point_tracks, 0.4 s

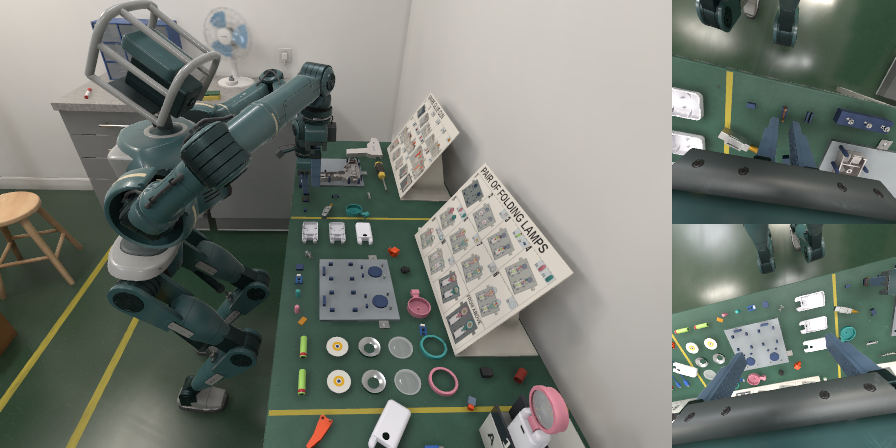R -48 -135 848, -4 79 61, -3 -61 79, 110. L -105 -130 1202, -4 79 61, -3 -61 79, 16. Base. Camera 695, 4 -79 -61
0: (315.5, 119.8, 0.775)
1: (314.8, 181.5, 0.797)
2: (315.4, 155.6, 0.900)
10: (304.2, 153.6, 1.129)
11: (304.8, 182.7, 1.216)
12: (304.4, 188.2, 1.187)
base: (0.000, 0.000, 0.000)

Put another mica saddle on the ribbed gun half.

0: (315.5, 119.9, 0.775)
1: (314.9, 181.5, 0.797)
2: (315.4, 155.6, 0.900)
10: (304.2, 163.7, 1.150)
11: (305.0, 191.5, 1.238)
12: (304.6, 197.1, 1.209)
